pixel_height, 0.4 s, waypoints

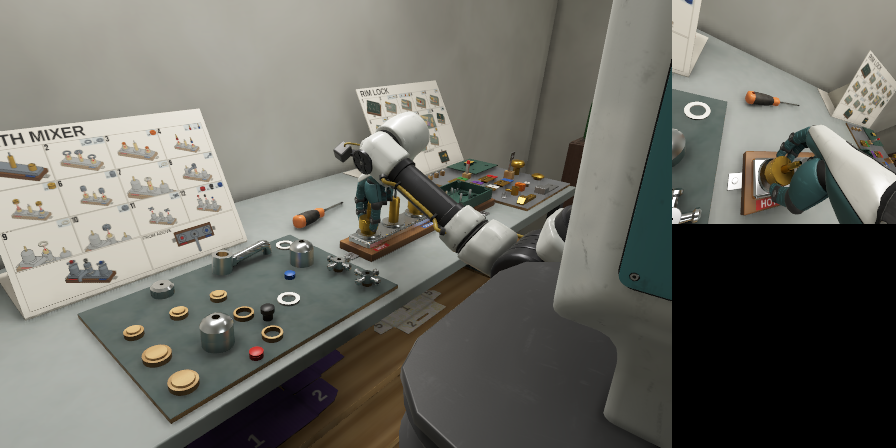R 77 368 878, -1 100 -1, -24 0 97, 33, tips 15 22 124, 24 70 125, 6 70 125, -9 40 60, -21 40 54. Base. Camera 434, 1 39 92, 100 -2 0

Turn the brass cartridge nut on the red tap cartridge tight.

R368219068500604499485t502516496i499492498m500492497r500501497l500501498 B500500500
